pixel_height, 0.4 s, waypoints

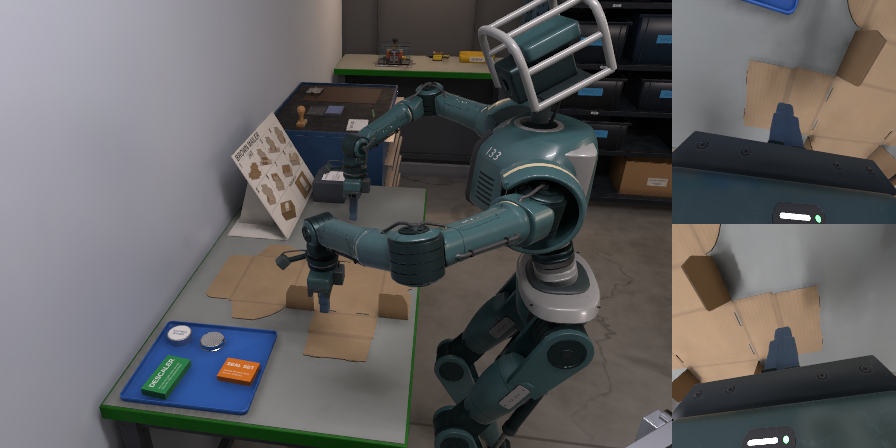R 41 768 1461, -2 100 -10, 17 10 98, 0. L -35 769 1028, 1 100 9, 17 -9 98, 0. Base. Camera 863, -1 48 88, 100 1 0

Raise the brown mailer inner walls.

R365219045508500498500 L332345044493500501501 B500500500
